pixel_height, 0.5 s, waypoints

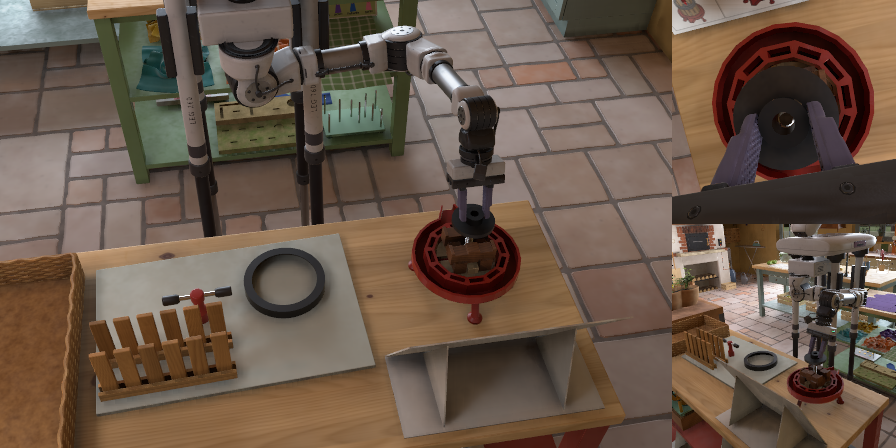R 299 1213 1128, 6 94 -35, -99 0 -17, 40. Base. Camera 1439, 0 74 67, 100 0 0

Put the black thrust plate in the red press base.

R472216214500500500460 B500500500
